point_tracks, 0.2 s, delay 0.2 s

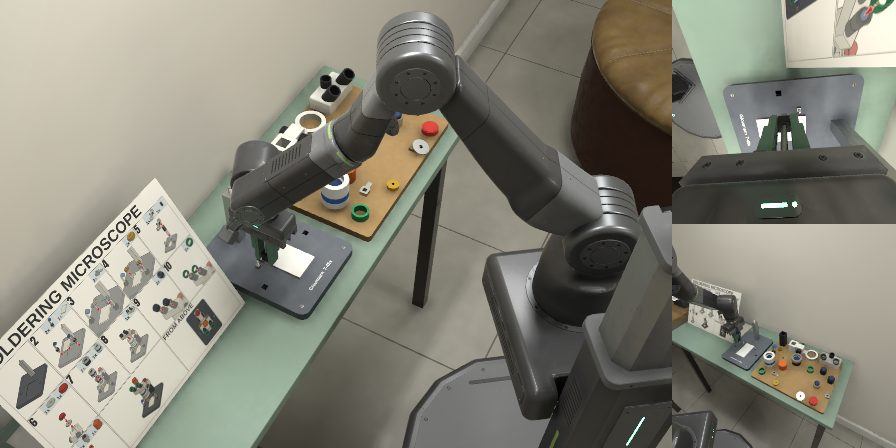R -126 54 1476, 1 64 77, -87 -37 32, 17. Base. Camera 1236, -1 -64 -77
0: (260.5, 210.2, 1.383)
1: (274.2, 256.9, 1.470)
2: (257.0, 249.1, 1.482)
base: (0.000, 0.000, 0.000)

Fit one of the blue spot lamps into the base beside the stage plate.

0: (255.5, 233.4, 1.385)
1: (267.0, 277.8, 1.473)
2: (254.5, 272.0, 1.482)
